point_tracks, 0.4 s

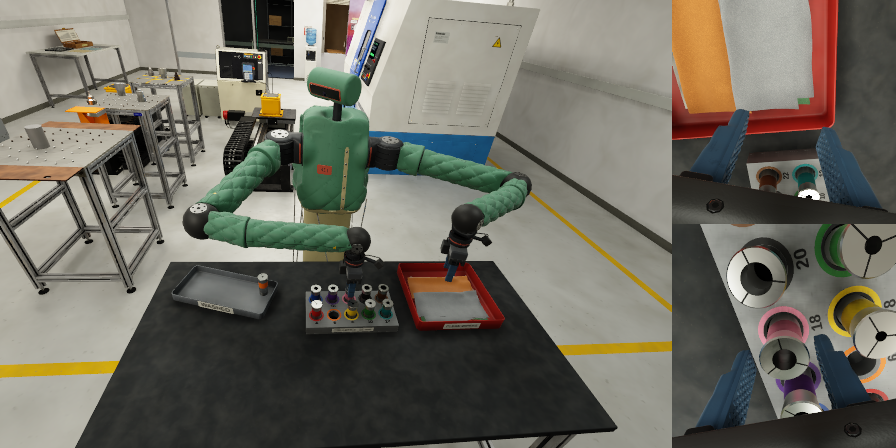R 50 224 1118, -7 82 56, 4 57 -82, 48. L 371 157 1053, -7 83 55, -22 53 -82, 56. Base. Camera 1747, 7 -83 -56
0: (352.9, 261.0, 1.050)
1: (348.5, 279.9, 1.146)
2: (350.0, 294.2, 1.090)
10: (457.7, 241.5, 0.987)
11: (448.1, 278.2, 1.022)
12: (446.5, 263.2, 1.085)
base: (0.000, 0.000, 0.000)

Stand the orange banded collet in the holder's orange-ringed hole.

0: (338.9, 246.9, 1.027)
1: (335.6, 266.9, 1.125)
2: (336.6, 282.0, 1.063)
10: (457.7, 241.4, 0.987)
11: (448.2, 278.1, 1.022)
12: (446.6, 263.1, 1.085)
base: (0.000, 0.000, -0.001)
